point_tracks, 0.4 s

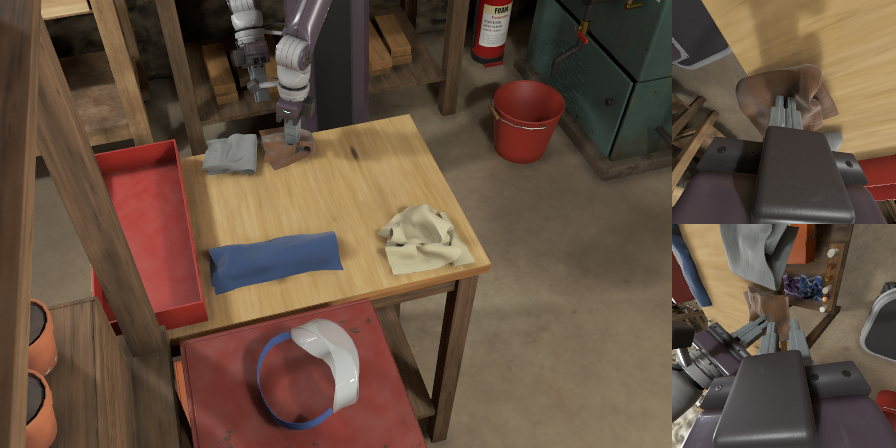R -174 -300 1640, 17 97 18, -31 -12 94, 18. L -101 -202 1614, -6 69 72, -27 69 -67, 4. Base. Camera 1874, -3 -68 -74
0: (251.2, 43.8, 1.618)
1: (262.9, 95.1, 1.622)
2: (259.5, 95.9, 1.658)
10: (292.3, 93.4, 1.528)
11: (289.9, 139.1, 1.606)
12: (293.2, 132.9, 1.623)
base: (0.000, 0.000, 0.000)

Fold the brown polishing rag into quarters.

10: (292.1, 94.4, 1.529)
11: (289.7, 140.2, 1.608)
12: (293.1, 133.6, 1.625)
